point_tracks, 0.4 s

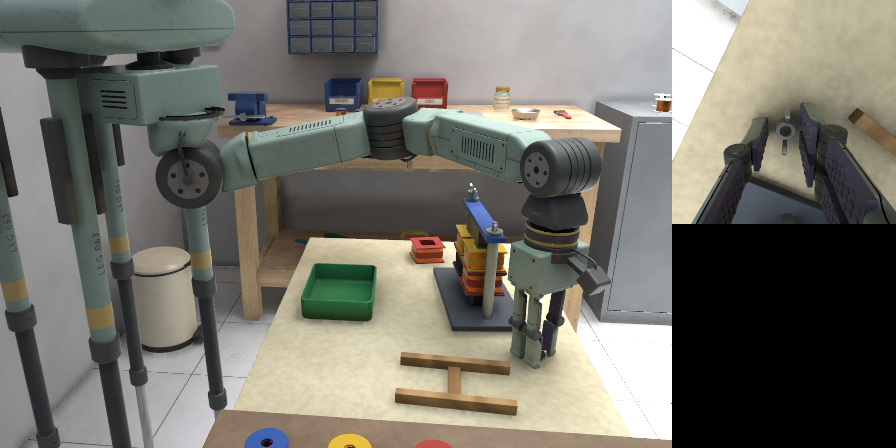R 270 163 758, 1 94 34, -90 16 -40, 27. Base. Camera 429, -1 -94 -33
0: (546.6, 262.2, 0.717)
1: (549.5, 340.0, 0.767)
2: (522.8, 348.5, 0.748)
base: (0.000, 0.000, 0.000)

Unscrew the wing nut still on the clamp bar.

0: (547.3, 257.5, 0.715)
1: (551.3, 335.4, 0.766)
2: (521.9, 344.6, 0.745)
